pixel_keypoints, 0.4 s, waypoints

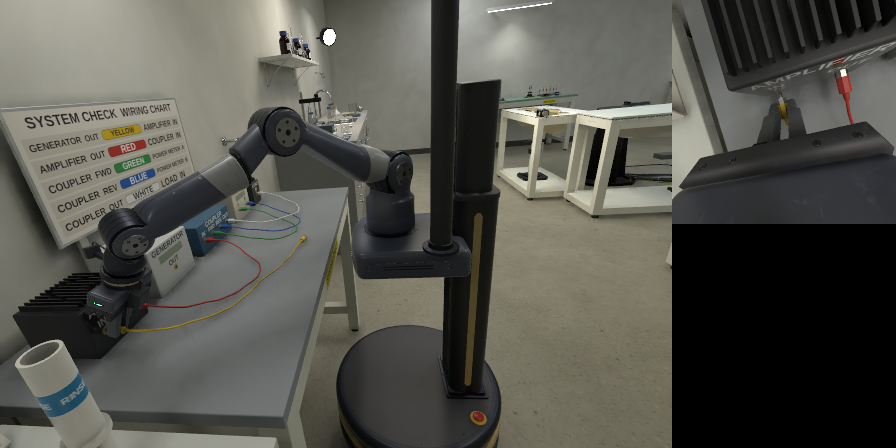R -434 205 652, -34 85 41, 12 -39 91, 13. Base. Camera 444, -10 -92 -38

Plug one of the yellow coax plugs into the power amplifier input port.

R282581503275656512282646494 B500500500
